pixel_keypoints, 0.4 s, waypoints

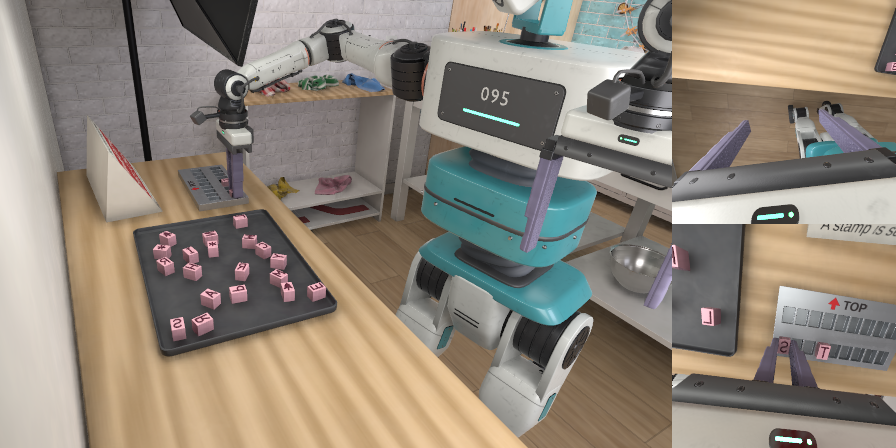R -252 -85 1172, -6 88 47, -48 -44 76, 21. L 286 47 529, -6 88 47, -68 -38 62, 128. Base. Camera 530, 6 -88 -48

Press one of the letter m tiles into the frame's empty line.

R398377498403451495396439501 L786413500 B500500500
